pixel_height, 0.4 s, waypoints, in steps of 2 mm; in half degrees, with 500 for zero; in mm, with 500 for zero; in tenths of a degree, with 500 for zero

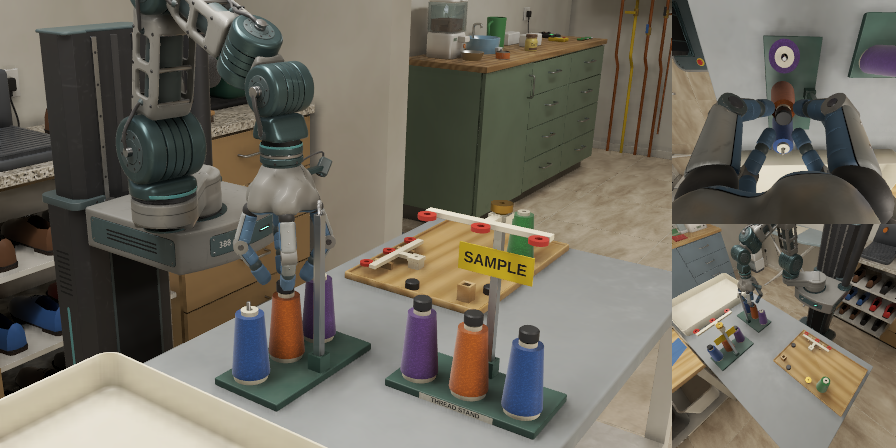R -68 440 1061, 2 100 -2, 16 -2 -99, 40, tips 0 -30 158, 30 0 158, 0 29 157, -30 0 158. Base. Camera 1398, 0 33 94, 100 -1 0

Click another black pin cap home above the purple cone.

R284260487500500500501t500500500i502500500m500501500r499500500 B500500501
